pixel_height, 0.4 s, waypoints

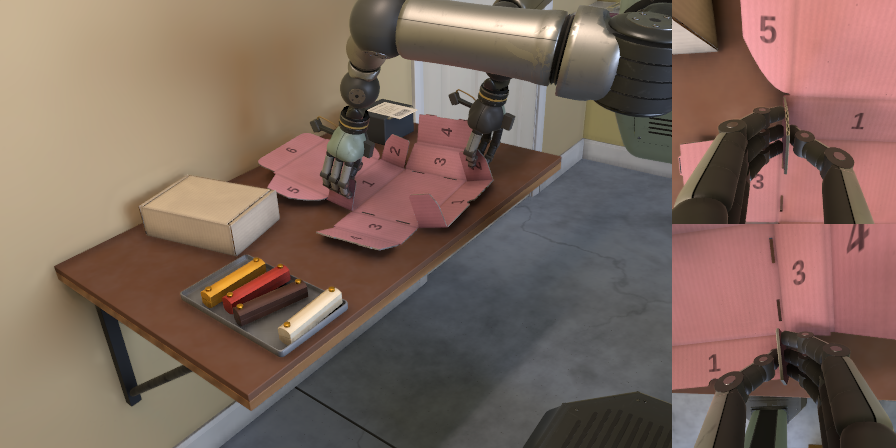R 255 634 1363, -20 97 15, 59 -1 81, 0, tips 0 -9 144, 23 4 144, 0 6 146, -23 7 148. L -40 639 1287, -22 96 15, 59 1 81, 0, tips 0 9 144, 23 -6 147, 0 -6 146, -23 -5 145. Base. Camera 695, -4 49 87, 100 8 0

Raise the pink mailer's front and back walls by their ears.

R465158060480500473500t500524486i500489495m500485493r500482492 L346186058515501519500t500476485i500515492m500513494r500513494 B500500500
